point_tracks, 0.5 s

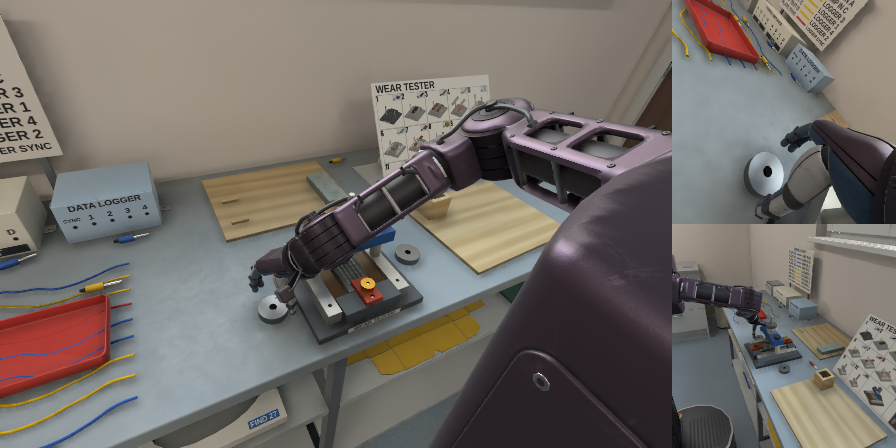R -108 127 604, -8 79 61, -79 -42 44, 70, tips 13 -2 105, 20 80 105, 5 81 105, -8 34 52, -18 33 47. Base. Camera 514, 7 -79 -61
0: (270.5, 243.8, 0.531)
1: (292.1, 309.0, 0.584)
2: (255.4, 282.7, 0.624)
3: (0.013, -0.002, 0.105)
4: (0.020, 0.080, 0.105)
5: (0.005, 0.081, 0.105)
6: (-0.008, 0.034, 0.052)
7: (-0.018, 0.033, 0.047)
base: (0.000, 0.000, 0.000)

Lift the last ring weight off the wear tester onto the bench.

0: (303.8, 173.4, 0.493)
1: (321.5, 251.2, 0.544)
2: (285.2, 225.1, 0.589)
3: (0.013, -0.001, 0.105)
5: (0.005, 0.079, 0.105)
6: (-0.008, 0.034, 0.056)
7: (-0.018, 0.033, 0.050)
